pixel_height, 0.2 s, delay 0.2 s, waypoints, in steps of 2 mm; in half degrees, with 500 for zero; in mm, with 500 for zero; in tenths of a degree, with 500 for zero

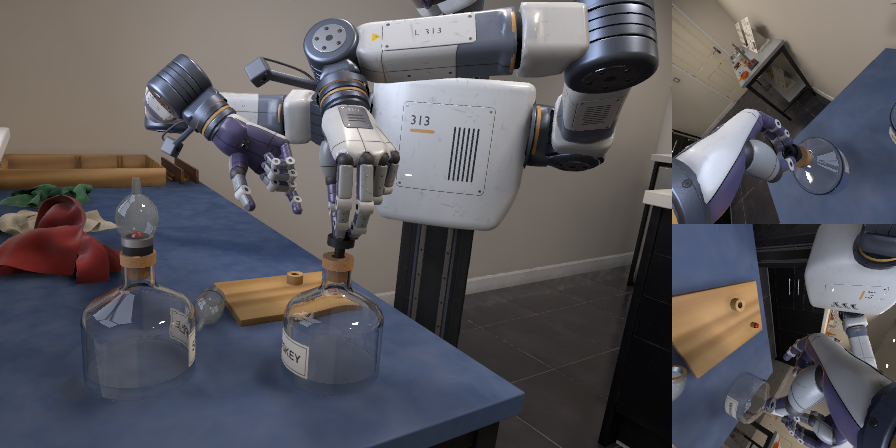R -79 157 708, 40 66 -64, 76 15 63, 44, tips 15 6 124, 15 87 125, 6 44 74, -10 40 66, -21 39 59. L 18 141 555, 3 100 -4, -30 5 95, 15, tips 15 -32 124, 24 -62 125, 6 -61 125, -10 -43 55, -22 -42 51. Base. Camera 1126, 2 25 97, 100 -7 0

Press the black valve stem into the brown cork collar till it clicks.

R273204485499500500499t500500500i500500500m500500500r500500499l500500499 L342229490500500500486t501479493i498511496m500509496r500500500l501501501 B500500500
